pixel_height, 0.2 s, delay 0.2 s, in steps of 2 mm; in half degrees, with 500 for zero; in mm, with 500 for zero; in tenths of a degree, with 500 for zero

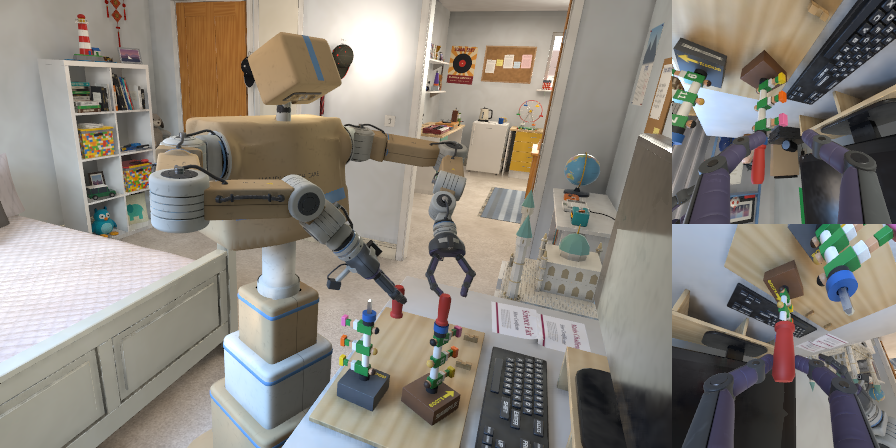R 151 424 800, 69 70 15, -23 1 97, 17, tips 0 -17 145, 0 16 146. L 308 482 937, 3 70 -72, 100 0 3, 41, tips 0 29 146, 0 -29 147. Base. Camera 1464, 2 33 95, 100 -5 0

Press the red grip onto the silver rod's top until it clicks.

R372271532501482501485t500530484i500458473 L451290491500500500499t500499500i500500500 B500500500
